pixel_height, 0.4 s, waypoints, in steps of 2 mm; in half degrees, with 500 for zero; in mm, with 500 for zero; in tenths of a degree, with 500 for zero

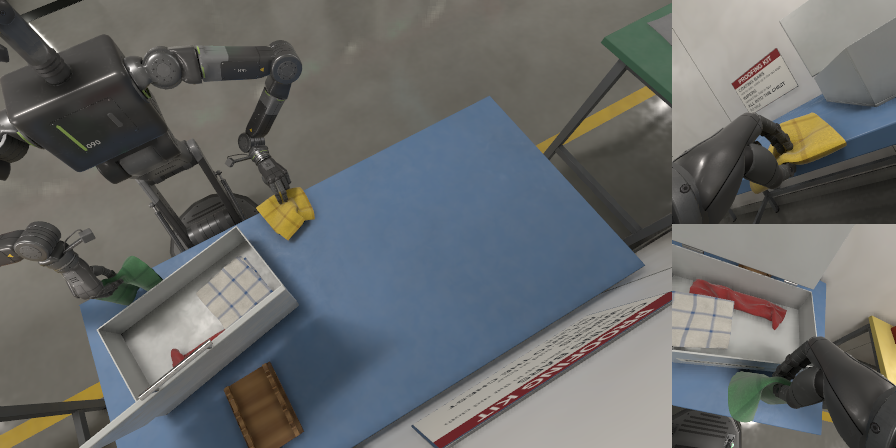R -665 980 248, 10 96 25, 30 21 -93, 0, tips 14 33 125, 24 49 125, 6 48 126, -10 42 58, -22 41 53. L -263 1156 573, 30 73 -61, -49 67 56, 18, tips 15 -29 124, 24 -61 125, 7 -64 125, -10 -41 64, -21 -39 58. Base. Camera 2019, -6 92 38, 100 6 0

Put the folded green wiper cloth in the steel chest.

R115281519500500500499t501509498i498495498m500495498r500500500l500500500 L281199429500500500527t500514500i499482500m500486500r500501502l500500501 B500500500
